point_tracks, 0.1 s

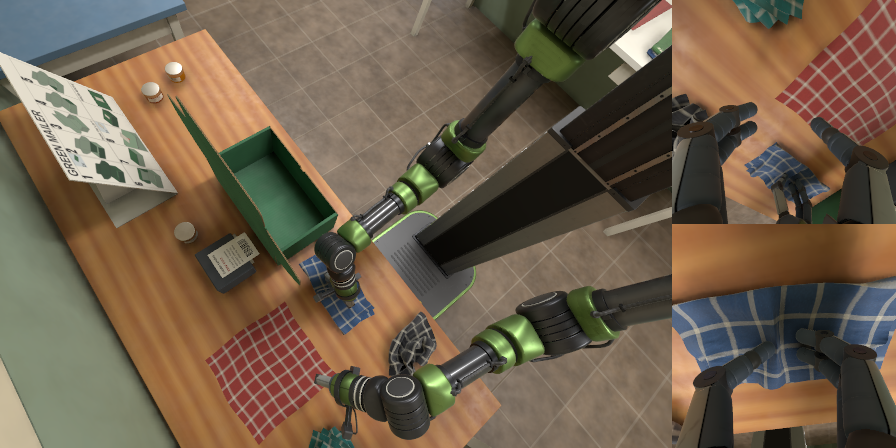R 7 191 913, -12 31 94, -53 -83 20, 23, tips 0 -18 142, 12 21 145, -12 21 145. L 9 375 737, -19 37 91, -96 -27 -9, 59, tips 0 39 146, 12 -37 147, -12 -37 147. Base. Camera 934, 12 -32 -94
0: (343.6, 283.5, 0.800)
1: (341.3, 294.9, 0.909)
2: (333.6, 282.3, 0.917)
3: (0.000, -0.018, 0.142)
4: (0.012, 0.021, 0.145)
5: (-0.012, 0.021, 0.145)
10: (350.9, 388.3, 0.628)
11: (322.8, 378.5, 0.734)
12: (354.9, 386.2, 0.741)
13: (0.000, 0.039, 0.146)
14: (0.012, -0.037, 0.147)
15: (-0.012, -0.037, 0.147)
base: (0.000, 0.000, 0.000)

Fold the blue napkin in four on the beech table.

0: (343.7, 283.6, 0.799)
1: (340.4, 293.4, 0.910)
2: (334.6, 283.8, 0.916)
3: (0.000, -0.014, 0.142)
4: (0.012, 0.016, 0.144)
5: (-0.012, 0.016, 0.144)
10: (351.0, 388.1, 0.628)
11: (322.8, 378.4, 0.734)
12: (355.1, 386.2, 0.741)
14: (0.012, -0.038, 0.147)
15: (-0.012, -0.038, 0.147)
